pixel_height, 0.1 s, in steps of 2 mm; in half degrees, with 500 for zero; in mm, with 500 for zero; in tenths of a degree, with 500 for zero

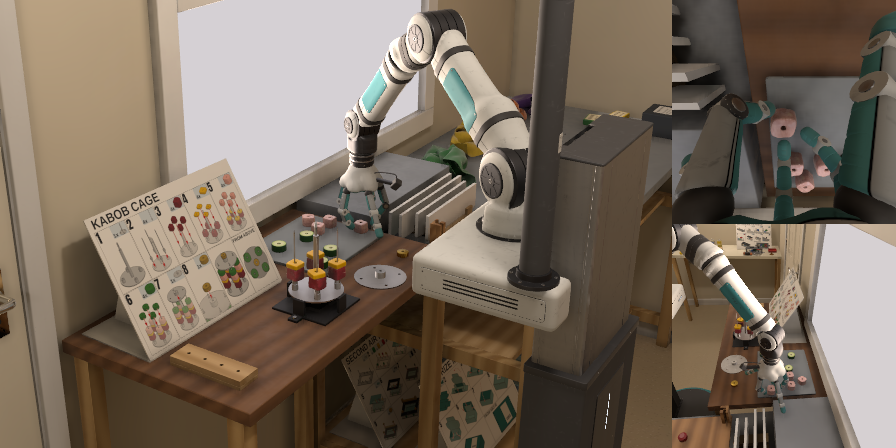R 62 1019 2318, 0 100 -1, -100 0 -5, 44, tips 0 -30 147, 112 -36 130, 17 24 147, -17 24 147, -112 -37 129. Base. Camera 1918, 0 41 91, 100 0 0

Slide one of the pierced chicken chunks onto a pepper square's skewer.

R360222447500500500501t500500500i502499498m500500499r500500500l500500501
